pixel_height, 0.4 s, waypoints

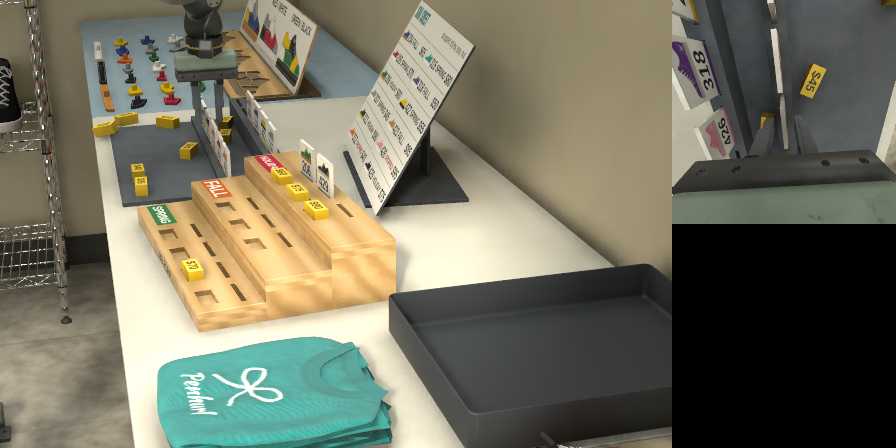R -249 544 2026, 0 100 0, -97 0 -23, 27. Base. Camera 612, -1 35 94, 100 2 0

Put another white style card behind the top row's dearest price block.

R208116066500500500473 B500500500
